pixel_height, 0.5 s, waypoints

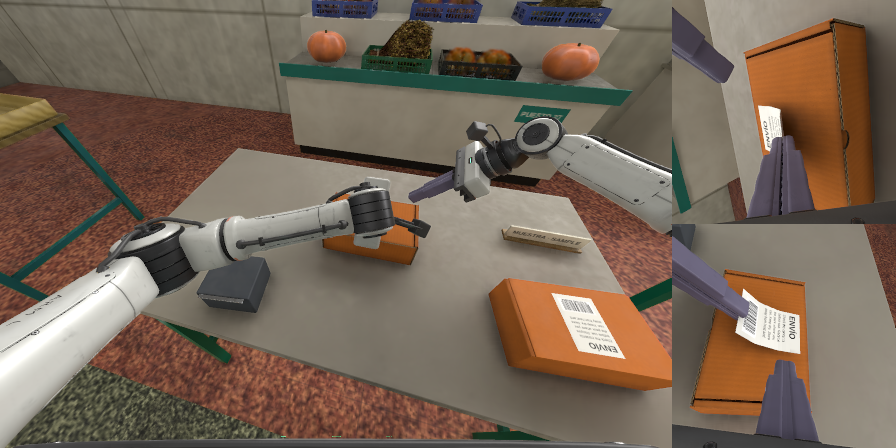R 202 399 456, -59 76 29, 33 -10 94, 0. L 93 423 417, 17 71 69, -17 71 -69, 0. Base. Head 0 48. Camera 555, 0 74 67, 100 0 0

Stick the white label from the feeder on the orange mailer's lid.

R382203119501500499500 L370222103500500500500 B500500500
